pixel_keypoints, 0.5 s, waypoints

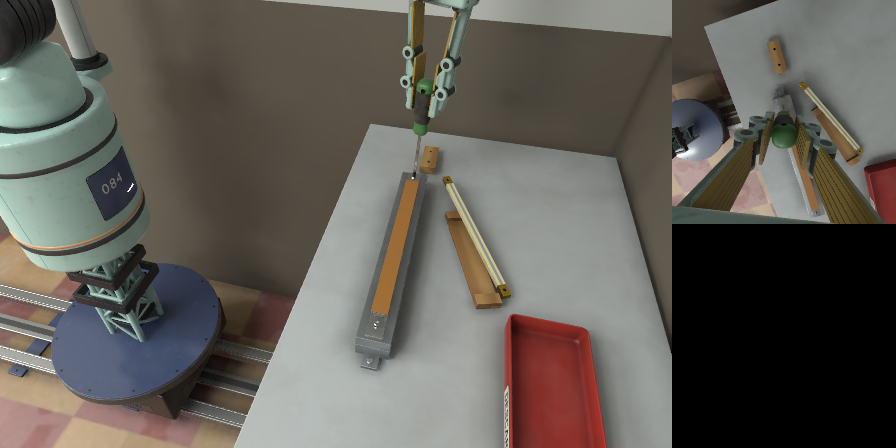R 153 -216 787, 0 73 68, 76 44 -47, 32. Camera 600, -1 -73 -68

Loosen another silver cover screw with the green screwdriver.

R599204506584311488595311522
